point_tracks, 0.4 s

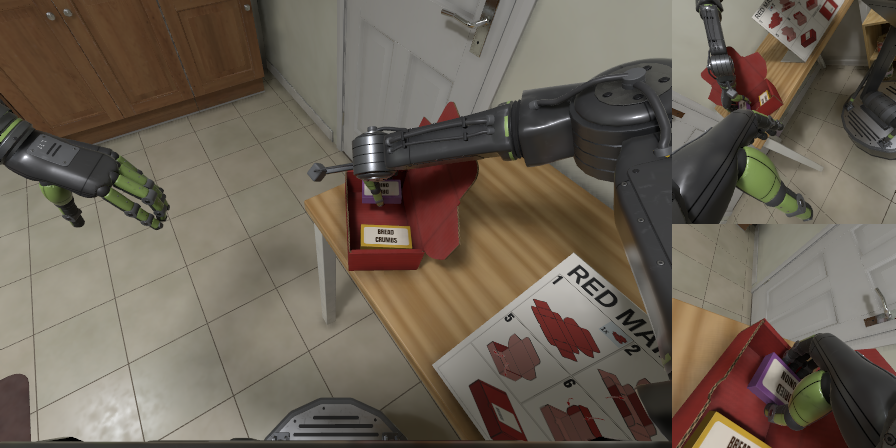R 93 -77 719, 26 56 79, -1 -81 58, 50, tips 15 14 125, 21 80 126, 4 78 126, -13 78 121, -28 76 109. L -321 -6 478, 1 59 80, -100 0 2, 96, tips 16 13 123, 21 -106 124, 4 -106 126, -13 -107 122, -27 -101 104. Base. Head 0 54. Camera 1419, 0 -58 -81
0: (367.4, 148.0, 0.624)
1: (378.8, 200.6, 0.698)
2: (376.0, 176.7, 0.739)
3: (0.015, 0.014, 0.125)
4: (0.021, 0.080, 0.126)
5: (0.004, 0.078, 0.126)
6: (-0.013, 0.078, 0.121)
7: (-0.028, 0.076, 0.109)
10: (58.9, 157.3, 0.381)
11: (76.9, 219.3, 0.478)
12: (155.1, 219.0, 0.477)
13: (0.016, 0.013, 0.123)
14: (0.021, -0.106, 0.124)
15: (0.004, -0.106, 0.126)
16: (-0.013, -0.107, 0.122)
17: (-0.027, -0.101, 0.104)
base: (0.000, 0.000, 0.000)
head: (0.000, 0.944)

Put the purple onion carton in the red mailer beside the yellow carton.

0: (364.8, 169.0, 0.670)
1: (375.6, 213.6, 0.748)
2: (373.4, 195.2, 0.780)
3: (0.015, 0.023, 0.124)
4: (0.022, 0.078, 0.125)
5: (0.004, 0.072, 0.124)
6: (-0.013, 0.076, 0.122)
10: (59.3, 157.1, 0.382)
11: (77.1, 219.1, 0.479)
12: (155.3, 218.8, 0.477)
13: (0.015, 0.012, 0.124)
14: (0.021, -0.105, 0.124)
15: (0.004, -0.107, 0.126)
16: (-0.013, -0.107, 0.121)
17: (-0.028, -0.105, 0.102)
